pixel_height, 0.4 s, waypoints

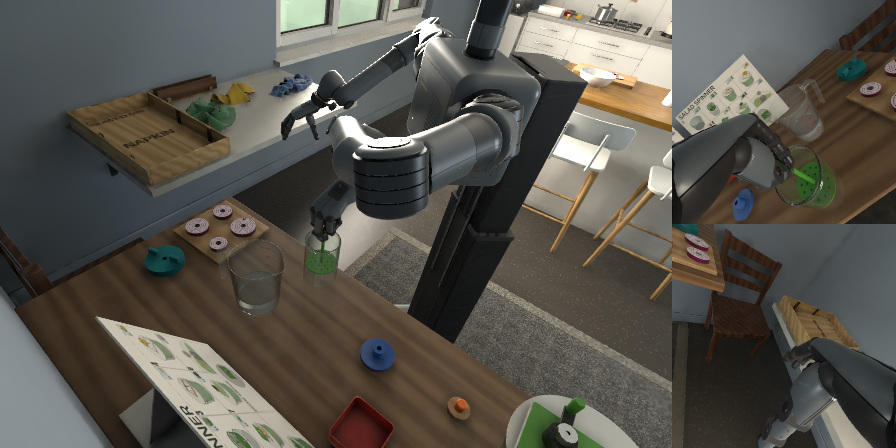R -65 668 1252, 0 100 0, -100 0 -8, 96, tips 17 -13 122, 29 106 123, 6 107 125, -18 107 121. L 31 584 644, 0 100 0, 66 0 75, 0, tips 17 -42 122, 24 -51 124, 6 -56 124, -14 -43 57. Base. Camera 747, 6 65 75, 100 -10 0

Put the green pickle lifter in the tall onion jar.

R300135078 L322241126500500500500t500493498i500501500m500508496r500500500 B500500500
